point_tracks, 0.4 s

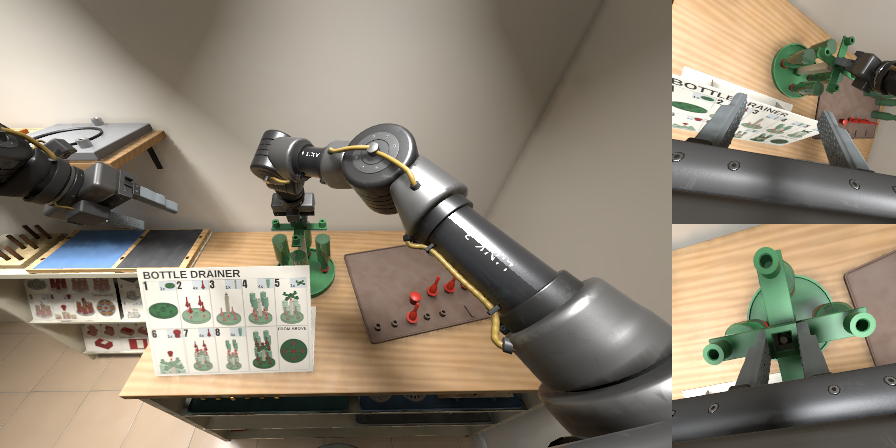R -115 -6 710, 0 50 87, 100 -1 1, 28. L -356 -16 448, 30 31 90, 90 -39 -17, 76. Base. Head -9 40. Camera 712, 0 -76 -65
0: (291.5, 198.3, 0.606)
1: (290.2, 221.3, 0.710)
2: (305.6, 221.1, 0.711)
10: (69.4, 187.2, 0.340)
11: (171.6, 204.8, 0.440)
12: (133.5, 224.6, 0.456)
base: (0.000, 0.000, 0.000)
head: (-0.152, 0.702)

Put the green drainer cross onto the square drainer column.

0: (292.0, 201.6, 0.613)
1: (295.0, 223.8, 0.717)
2: (301.5, 223.7, 0.717)
10: (69.3, 187.2, 0.340)
11: (171.5, 204.8, 0.440)
12: (133.4, 224.6, 0.456)
